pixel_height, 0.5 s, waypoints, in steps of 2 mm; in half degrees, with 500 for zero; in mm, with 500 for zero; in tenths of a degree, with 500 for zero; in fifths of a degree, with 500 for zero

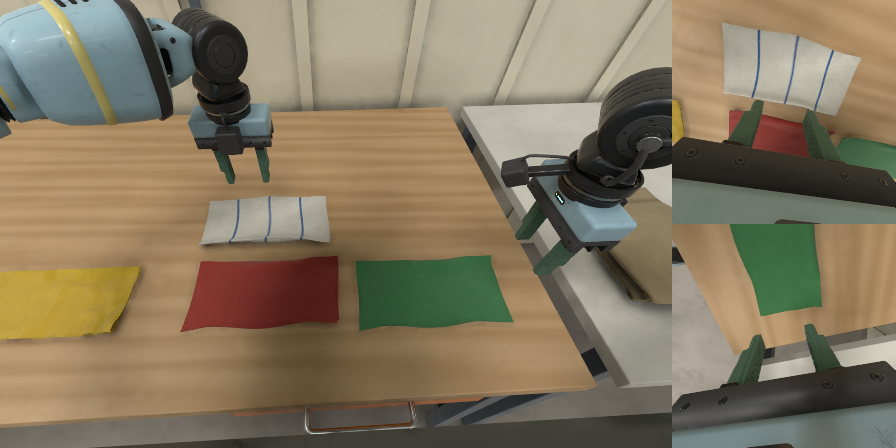R 286 363 252, 0 100 0, -5 0 100, 50. L -155 359 408, 0 100 1, 100 0 5, 50. Base. Head -3 50. Camera 1324, 0 77 64, 100 0 0

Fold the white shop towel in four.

R533248481500500500500 L247174483500500500500 B501493500
